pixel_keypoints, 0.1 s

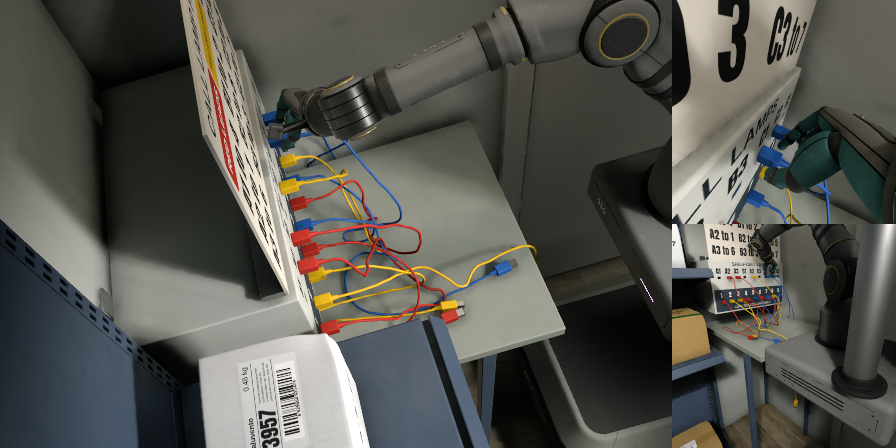R -81 -133 1029, -34 52 78, -21 -85 48, 15, tips 10 21 104, 13 60 105, 6 37 55. Base. Camera 1883, -17 -52 -84

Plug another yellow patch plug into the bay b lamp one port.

R479266485456367485452336487t501499500i500499499m500500505 B500500500
